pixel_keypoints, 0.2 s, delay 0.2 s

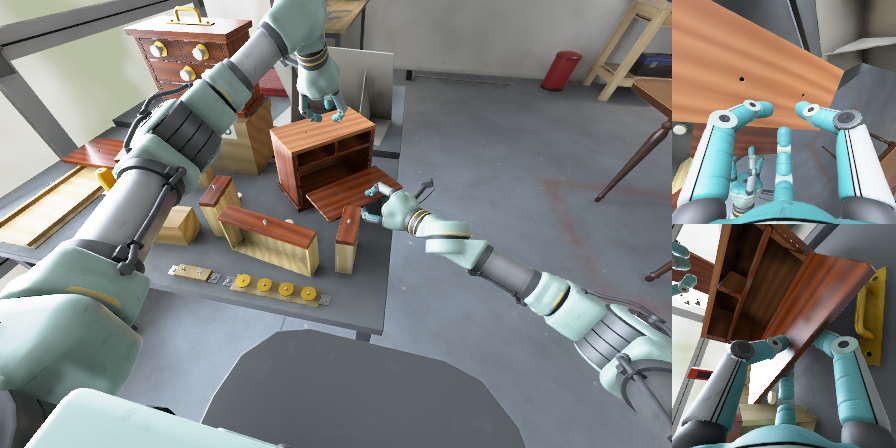R 85 -74 687, -55 -44 71, 13 80 59, 17, tips 0 -2 144, 18 15 147, -18 16 147. L -21 -269 654, 14 29 95, 9 -96 27, 30, tips 0 23 147, 20 -11 147, -20 -11 147. Base. Head 13 47. Camera 1322, 0 -68 -74

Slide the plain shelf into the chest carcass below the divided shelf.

R566484500532449506532460493t500521484i492479493m507479493 L484288541495329534489358536t500500500i500500500m501500499 B500500500
